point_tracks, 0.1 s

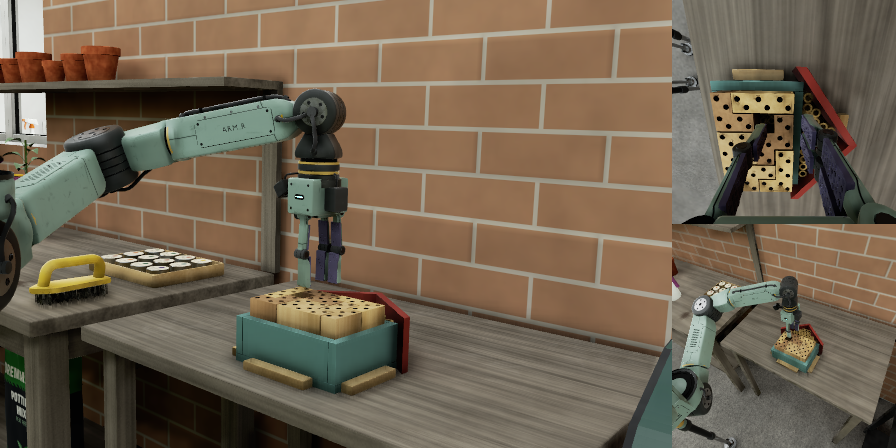R -30 75 1110, -3 99 14, 64 -9 76, 43. Base. Camera 360, 3 -99 -14
0: (317.2, 194.6, 1.093)
1: (301.6, 274.6, 1.086)
2: (328.7, 268.8, 1.134)
base: (0.000, 0.000, 0.000)

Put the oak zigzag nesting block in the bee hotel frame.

0: (318.0, 166.3, 1.088)
1: (294.1, 247.9, 1.066)
2: (337.0, 240.7, 1.142)
